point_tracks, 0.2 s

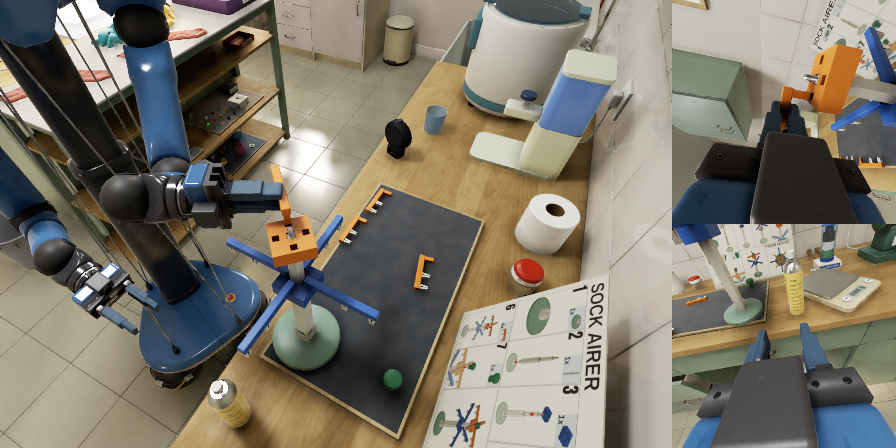R -383 184 736, 85 52 -10, -48 67 -56, 45. L -92 -42 564, 100 -1 0, 1 65 76, 13. Base. Camera 1832, 0 -65 -76
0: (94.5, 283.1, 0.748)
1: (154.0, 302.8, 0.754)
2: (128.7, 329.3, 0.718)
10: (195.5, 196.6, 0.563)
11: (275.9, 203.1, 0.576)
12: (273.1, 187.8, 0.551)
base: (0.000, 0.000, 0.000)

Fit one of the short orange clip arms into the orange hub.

0: (94.5, 283.1, 0.748)
1: (154.0, 302.8, 0.754)
2: (128.6, 329.3, 0.718)
10: (196.9, 200.6, 0.570)
11: (276.0, 203.9, 0.579)
12: (274.3, 194.8, 0.563)
